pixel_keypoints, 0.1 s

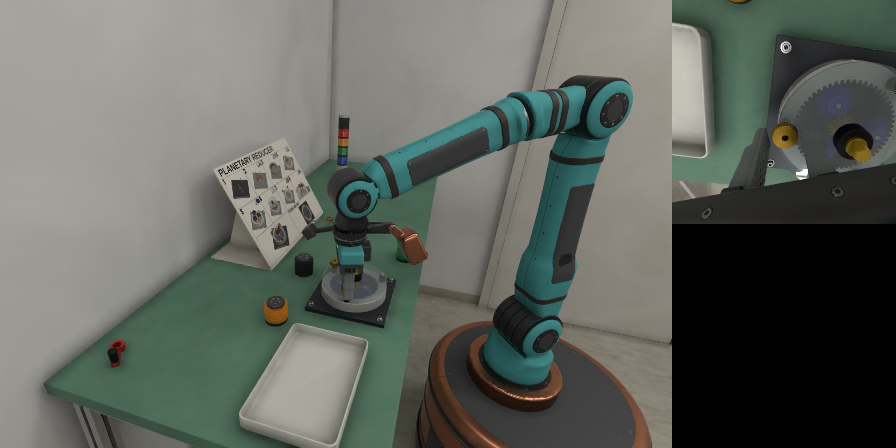R 24 142 800, -3 90 43, -8 -43 90, 32. Camera 537, 4 -90 -42

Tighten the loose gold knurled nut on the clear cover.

R512522500510598519510591483
